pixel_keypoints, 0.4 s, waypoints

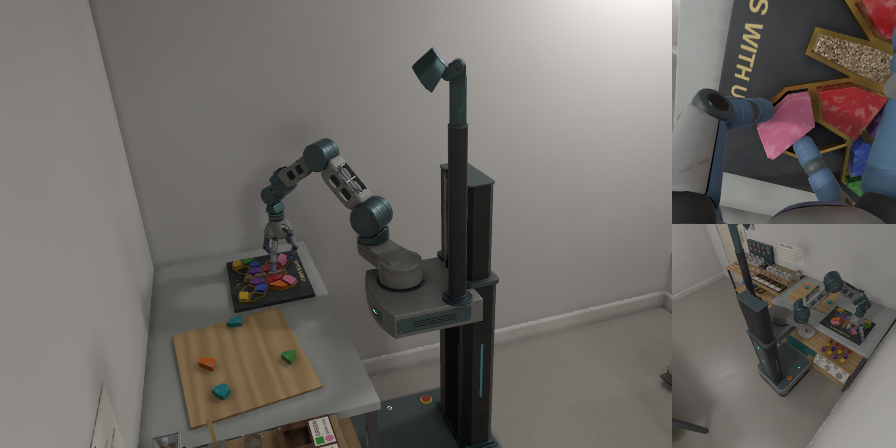R -209 126 2198, 8 91 41, -98 -1 22, 34, tips 0 -26 158, 114 0 146, 0 26 158, -118 0 144. Base. Camera 1042, -8 -91 -41

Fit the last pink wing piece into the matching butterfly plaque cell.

R442509502451550502441551501t500503499i501500500m500496499r500500500 B500500500
